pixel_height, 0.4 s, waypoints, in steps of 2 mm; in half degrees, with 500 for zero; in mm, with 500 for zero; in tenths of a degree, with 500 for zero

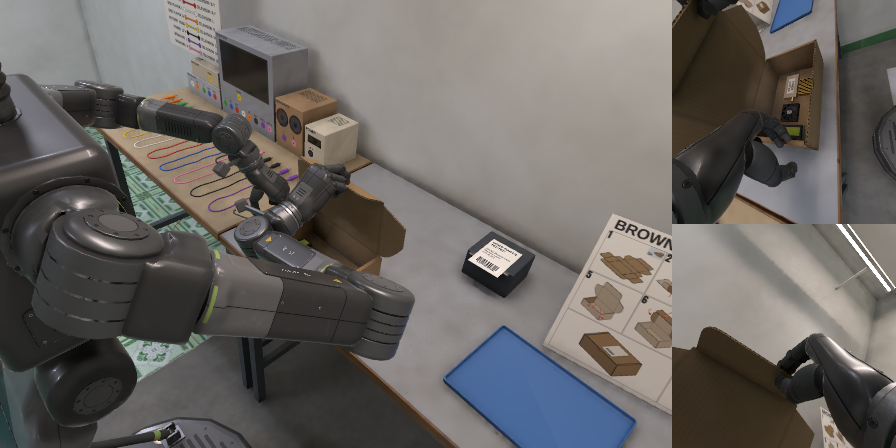R 38 500 785, 69 33 64, 25 -94 22, 0, tips 15 40 123, 23 51 125, 6 51 125, -10 43 56, -22 42 51. L -127 662 858, -12 99 3, -97 -13 20, 32, tips 15 -24 124, 24 -72 126, 6 -69 125, -10 -40 66, -22 -39 60. Base. Camera 1555, 3 61 79, 100 -6 0

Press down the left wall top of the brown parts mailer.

R341199503520500477500t505534480i495479489m499481488r500500500l501499500 L267219445500500501499t500500500i498510497m501491503r500500500l500500500 B500500500
